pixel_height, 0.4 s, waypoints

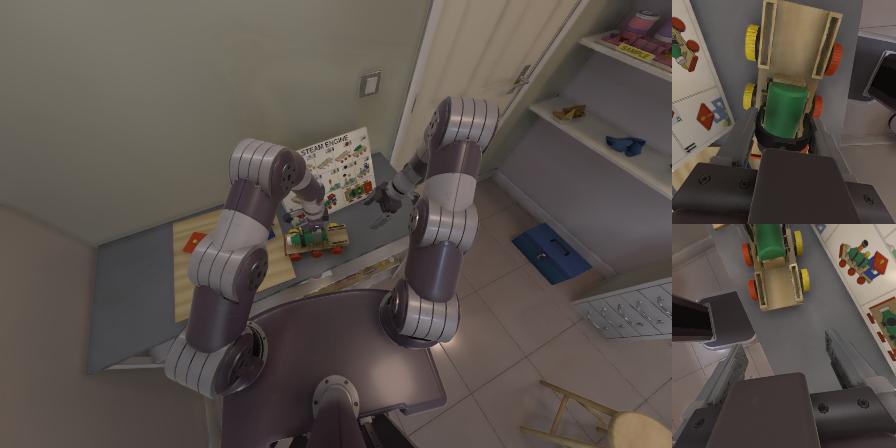R 125 668 449, -48 87 -8, -17 -1 99, 94. L -73 725 414, -1 100 0, 17 1 -99, 61. Base. Camera 837, 0 85 52, 100 0 0

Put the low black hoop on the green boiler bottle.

R370213169 L316232088500500500490 B500500500
